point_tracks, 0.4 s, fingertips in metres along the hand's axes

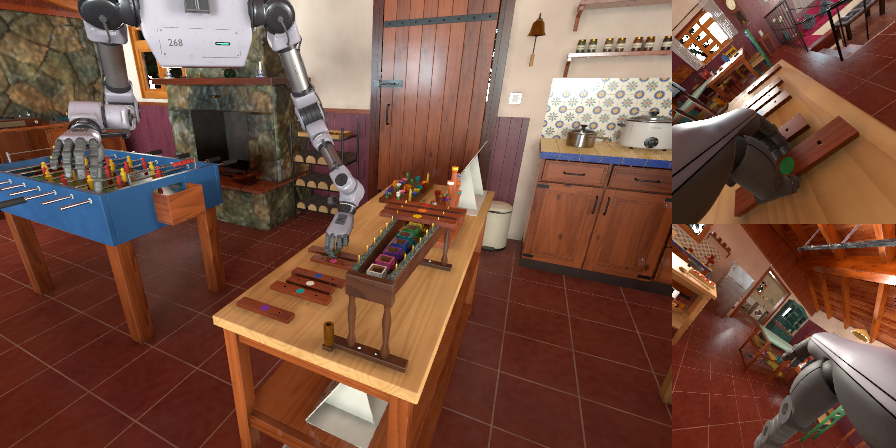R -532 -95 780, 17 98 -11, 41 -17 -89, 96, tips 15 -12 123, 26 105 124, 5 106 125, -16 106 122, -40 102 103. L -3 96 1236, 1 92 38, 45 -34 82, 29, tips 15 -25 124, 22 -69 125, 5 -69 126, -11 -40 59, -27 -38 54. Base. Camera 574, -1 -92 -38
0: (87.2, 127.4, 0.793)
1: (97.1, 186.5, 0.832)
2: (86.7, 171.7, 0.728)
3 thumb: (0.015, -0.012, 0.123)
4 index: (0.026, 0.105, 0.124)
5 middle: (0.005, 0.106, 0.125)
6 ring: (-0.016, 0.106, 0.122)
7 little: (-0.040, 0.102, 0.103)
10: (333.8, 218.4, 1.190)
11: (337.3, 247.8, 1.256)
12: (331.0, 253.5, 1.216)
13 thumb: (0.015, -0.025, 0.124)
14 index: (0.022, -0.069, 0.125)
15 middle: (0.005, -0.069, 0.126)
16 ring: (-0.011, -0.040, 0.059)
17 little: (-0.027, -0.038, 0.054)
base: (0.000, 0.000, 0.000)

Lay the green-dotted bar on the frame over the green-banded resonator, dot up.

10: (334.8, 204.6, 1.167)
11: (337.4, 236.0, 1.227)
12: (332.9, 239.8, 1.199)
13 thumb: (0.016, -0.043, 0.119)
14 index: (0.021, -0.059, 0.123)
15 middle: (0.005, -0.059, 0.123)
16 ring: (-0.011, -0.041, 0.057)
17 little: (-0.027, -0.039, 0.051)
